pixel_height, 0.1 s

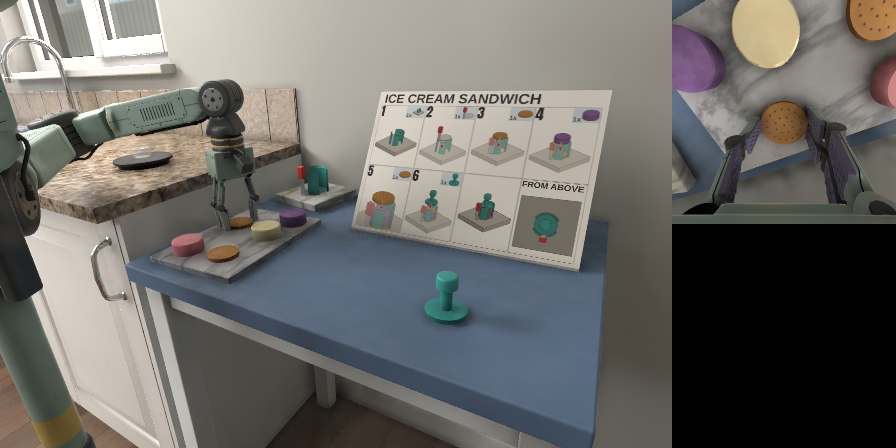R -226 306 832, 0 100 0, -80 0 -60, 57. Base. Camera 338, -2 37 93, 100 5 0

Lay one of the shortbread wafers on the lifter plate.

R237203061498493502499
